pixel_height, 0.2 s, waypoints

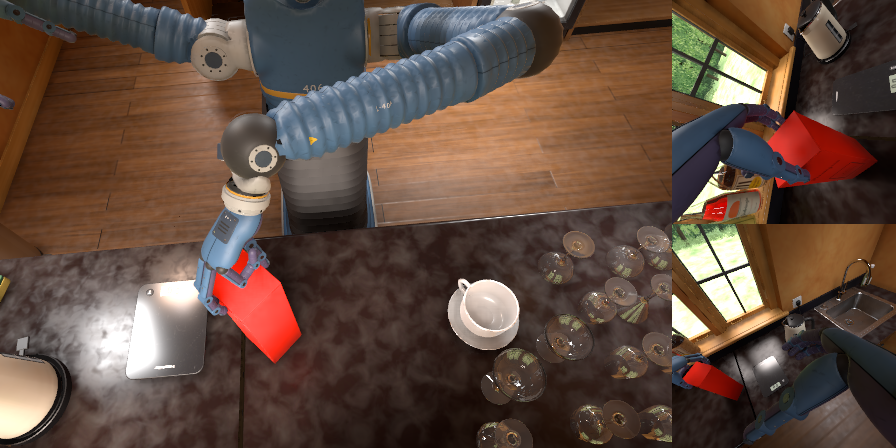R -472 426 529, 64 67 -37, -67 26 -69, 116, tips 15 -27 139, 23 111 142, 6 111 142, -11 111 137. L -171 645 281, 14 99 -10, 65 -2 76, 84, tips 14 -11 147, 27 -109 141, 7 -111 147, -9 -24 71. Camera 956, -4 87 50, 100 4 0

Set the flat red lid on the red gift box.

R035067530500500500500 L247273310500500500508t500502499i500493498m499493498r500500500
